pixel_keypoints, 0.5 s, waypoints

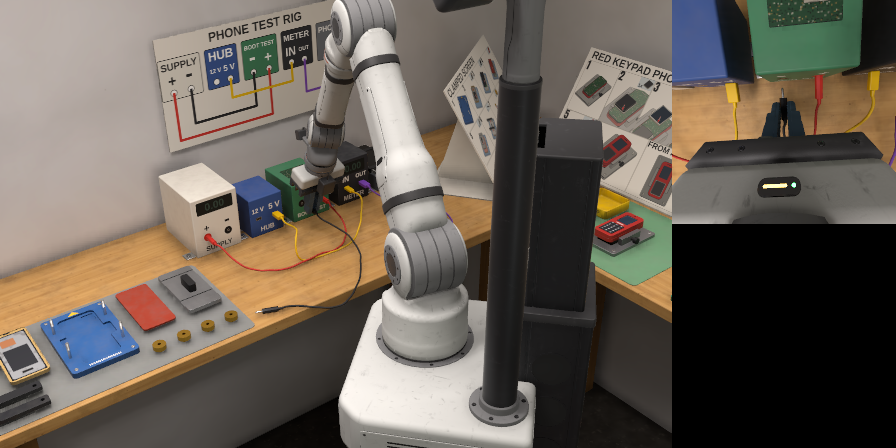R -54 -40 1921, -15 68 71, 82 -32 48, 9. Base. Camera 976, -4 -87 -50

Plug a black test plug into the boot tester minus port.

R481414503471474504477470502 B500500500
